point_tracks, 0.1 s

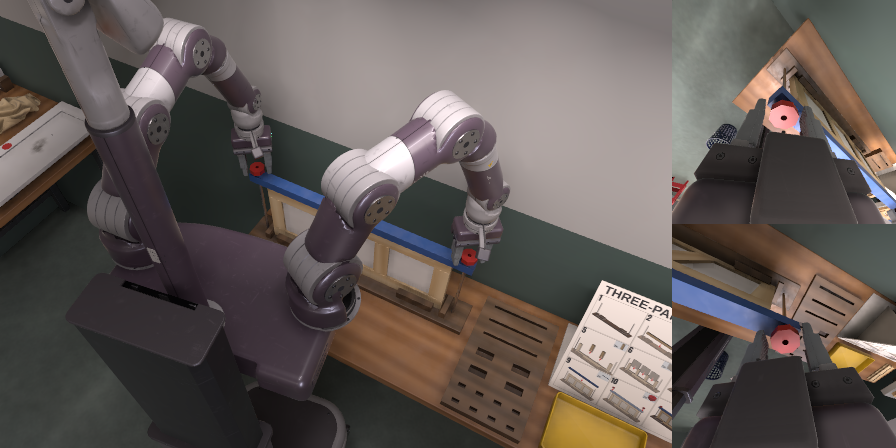R 300 73 1223, 2 62 78, 99 -9 5, 50. L -205 -145 1407, 2 63 78, 99 -10 6, 50. Base. Camera 1276, -2 -62 -78
0: (477.6, 222.4, 1.129)
1: (452.3, 256.9, 1.222)
2: (483.0, 254.0, 1.225)
10: (249.6, 131.9, 1.314)
11: (269.7, 165.9, 1.409)
12: (242.5, 168.4, 1.405)
base: (0.000, 0.000, 0.000)

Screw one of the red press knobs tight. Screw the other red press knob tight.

0: (477.8, 222.5, 1.129)
1: (455.9, 262.8, 1.212)
2: (479.5, 248.5, 1.235)
10: (249.3, 132.1, 1.313)
11: (267.8, 161.8, 1.418)
12: (244.0, 172.7, 1.395)
